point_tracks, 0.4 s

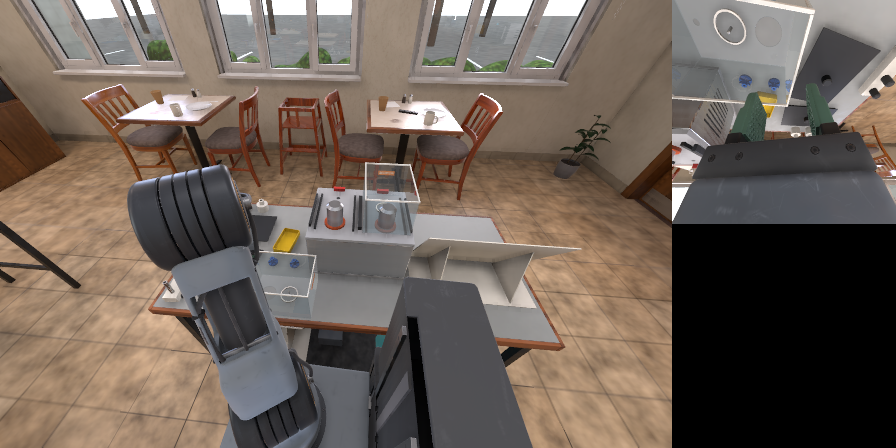R -272 102 733, -3 63 78, -97 16 -17, 50. Base. Head -83 43. Camera 1529, 0 -73 -68
0: (232.0, 233.2, 0.639)
1: (255.9, 255.0, 0.739)
2: (231.7, 259.3, 0.727)
base: (0.000, 0.000, 0.000)
head: (-1.451, 0.750)

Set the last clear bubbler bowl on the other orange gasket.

0: (229.5, 230.5, 0.663)
1: (249.0, 257.0, 0.749)
2: (234.0, 257.2, 0.749)
